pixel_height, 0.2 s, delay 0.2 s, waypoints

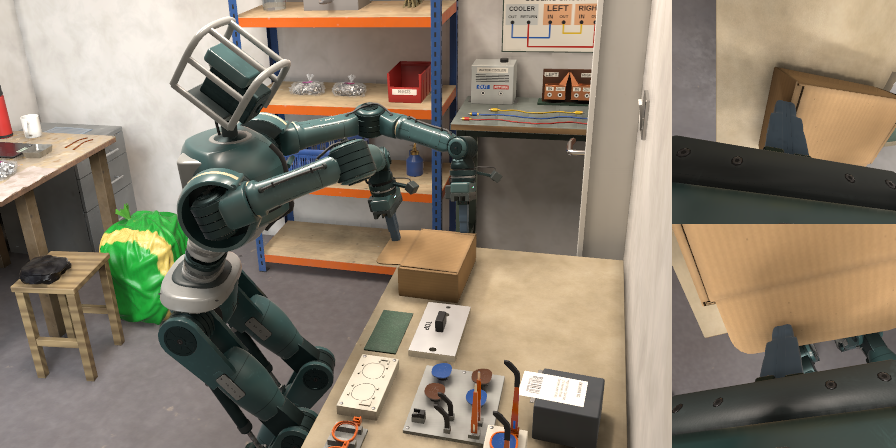R 103 852 1768, 20 98 -6, -33 1 -94, 0. L 284 854 1795, -3 94 -34, -32 -33 -89, 0. Base. Camera 940, -2 42 91, 100 6 0

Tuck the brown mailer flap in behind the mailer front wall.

R395247053500499500503 L463231076501500500504 B500500500
